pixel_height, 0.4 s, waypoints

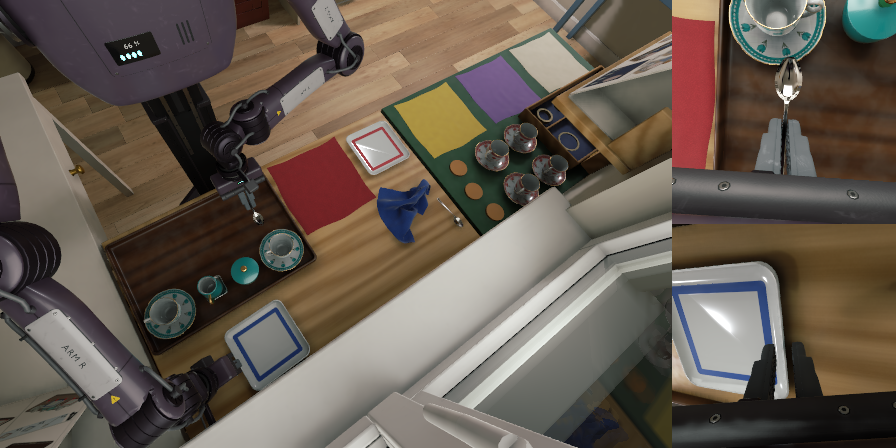R -147 841 -52, 26 95 18, -77 31 -55, 15. L -137 783 343, 16 96 -23, -84 1 -55, 5. Base. Camera 886, 11 93 35, 99 -12 0

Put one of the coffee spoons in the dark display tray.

R231367044500500500500 L216211090500500500495 B500500500
